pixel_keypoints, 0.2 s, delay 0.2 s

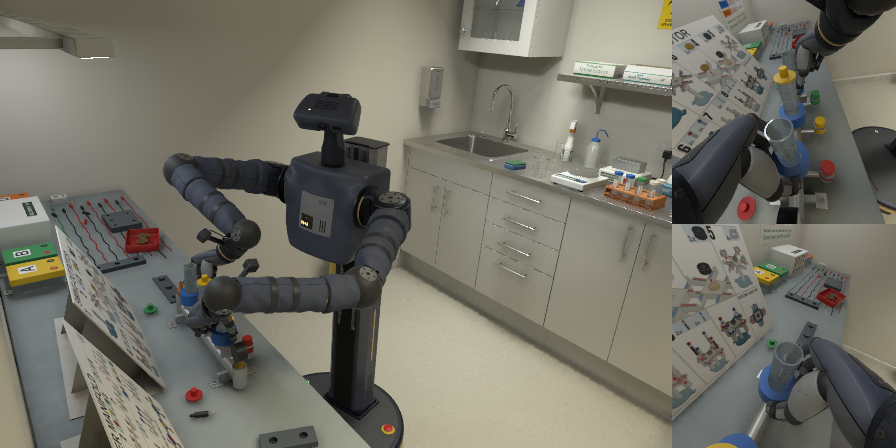R -365 173 1357, -34 94 8, -67 -31 67, 35, tips 16 13 125, 15 81 125, 6 45 62, -10 42 56, -22 41 51. L -259 242 1197, 19 73 66, 83 24 -50, 35, tips 15 -13 124, 15 -81 126, 7 -45 63, -10 -42 56, -22 -42 51. Base. Camera 793, 4 -93 -38

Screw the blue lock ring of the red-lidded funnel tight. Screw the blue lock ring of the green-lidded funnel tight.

R363529511368601511346595492t500494500i500505500m500499505r500500503l500500503 L381613493401659511373658487t501506500i500494500m500501505r500500503l501502502 B500500500
